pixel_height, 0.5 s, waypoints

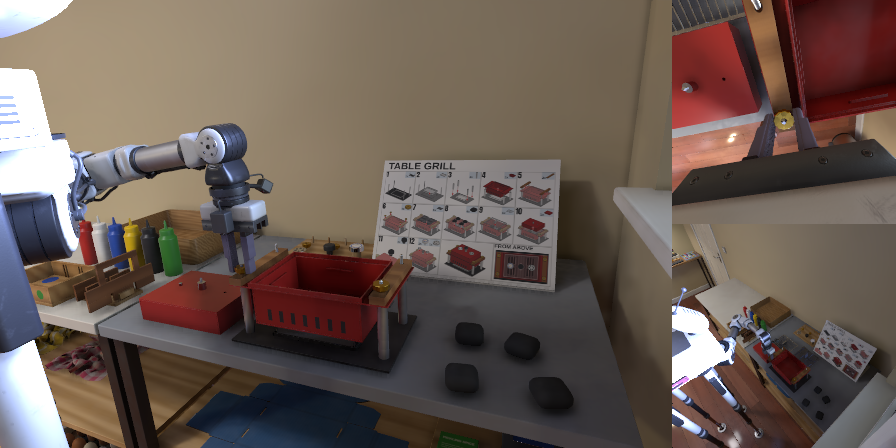R -193 277 726, 2 100 1, 92 -1 -39, 26. Base. Camera 423, -2 28 96, 100 6 0

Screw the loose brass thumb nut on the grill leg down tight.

R241265144503625503474
